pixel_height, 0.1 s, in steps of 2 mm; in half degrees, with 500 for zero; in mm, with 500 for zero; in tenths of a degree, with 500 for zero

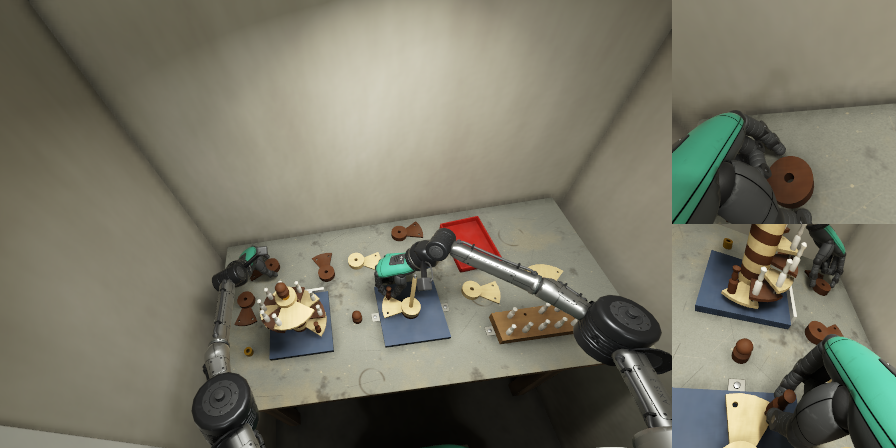R 42 815 391, -7 98 -19, -95 0 31, 3, tips 15 33 124, 16 57 126, 6 45 63, -10 43 56, -22 42 51. L -312 869 531, 38 91 18, 44 0 -90, 40, tips 15 -9 125, 15 -85 126, 6 -43 74, -10 -40 66, -21 -39 60. Base. Camera 1741, -9 79 61, 99 12 0

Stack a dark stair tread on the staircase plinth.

R387292459500500501497t502515495i503486495m500499500r500499500l500500500 L269264435500500500499t500499500i500500500m500500500r500500500l500500500 B500500500
